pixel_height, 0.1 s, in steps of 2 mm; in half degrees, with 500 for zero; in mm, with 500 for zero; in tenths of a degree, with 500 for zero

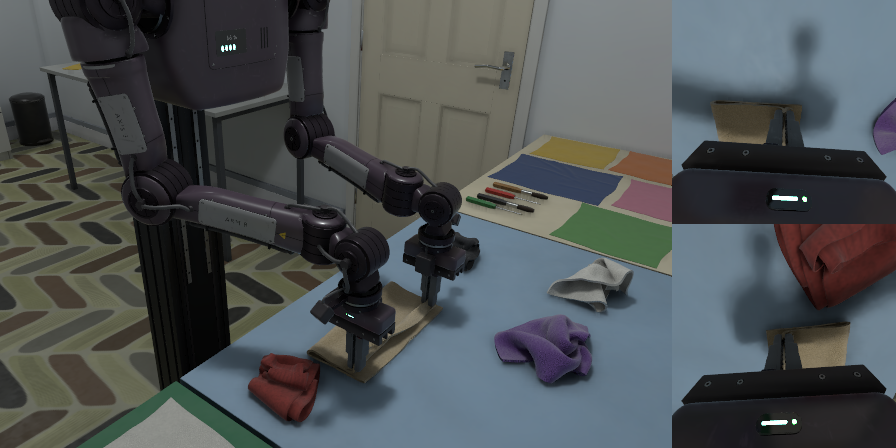R 47 617 723, 0 100 0, -79 0 61, 4. L 200 621 920, 0 100 0, 79 0 -61, 4. Base. Camera 1425, 1 45 90, 100 -2 0

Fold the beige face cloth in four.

R352353410500500500496 L428297403500500500496 B500500500
